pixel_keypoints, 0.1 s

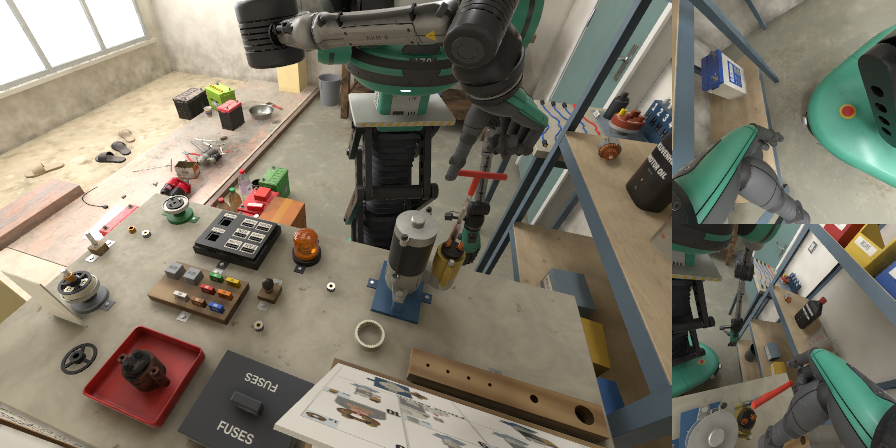R 221 -93 475, -1 73 69, 88 -32 35, 72, tips 15 -12 123, 15 106 124, 6 44 74, -10 41 66, -22 39 60. L 496 101 1281, -3 30 95, -5 -95 30, 96, tips 15 12 123, 21 -106 124, 4 -106 125, -13 -107 122, -28 -104 102. Base. Camera 1447, 1 -72 -70

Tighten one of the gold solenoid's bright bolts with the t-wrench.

R675285500623418503664396498t500503501i499500501m500500500r500500499l500500500 L632525500 B500500500
